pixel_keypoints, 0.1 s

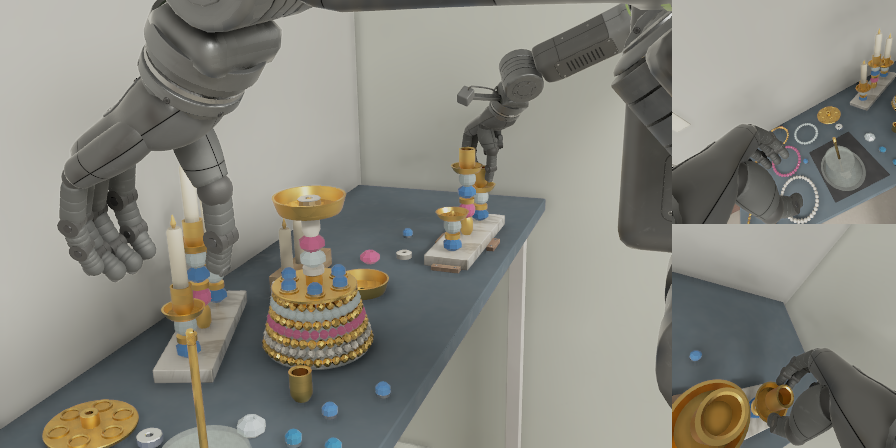R 281 -101 1520, 6 94 32, -37 -28 88, 36, tips 14 21 124, 24 71 125, 6 72 126, -10 42 59, -22 40 54. L -109 18 533, 12 87 48, 91 9 -40, 47, tips 15 -16 124, 21 -78 126, 4 -78 125, -12 -78 122, -27 -80 109. Base. Camera 518, -5 -95 -32

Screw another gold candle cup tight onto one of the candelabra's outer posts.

R643329500656424501630417499t501500500i500500500m500500500r500499504l500501502 L295289500384547499298530502t500500500i500500500m500500500r500500500l500500500 B500500500
